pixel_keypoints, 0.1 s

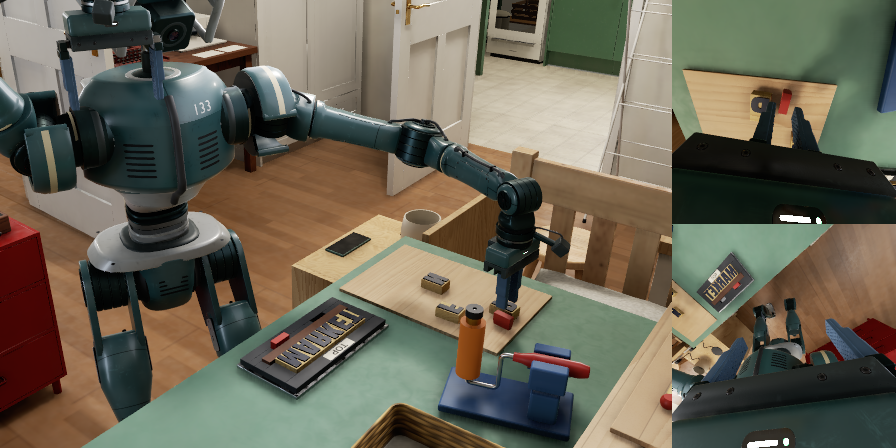R -319 -187 1047, -1 90 44, -88 20 -42, 110. L 320 139 1344, 0 90 44, -71 31 -63, 24. Base. Camera 1627, 1 -90 -44

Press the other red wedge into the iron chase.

R271181500 L676526500662617500675604500 B500500500
